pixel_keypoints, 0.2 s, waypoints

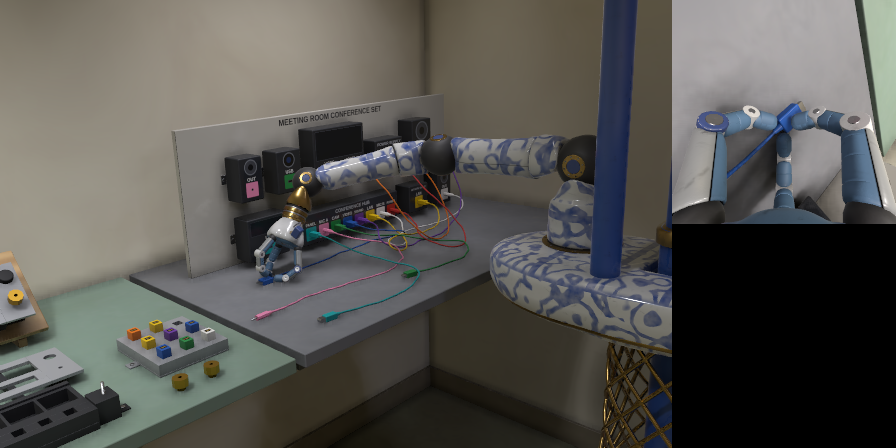R -157 129 1540, -35 92 -18, -92 -31 23, 19, tips 0 -17 133, 15 9 133, -15 9 133. Base. Camera 526, -5 -96 -26

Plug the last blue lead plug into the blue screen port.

R451513500438586501428580499t500505500i495497500m504497500 B500500500
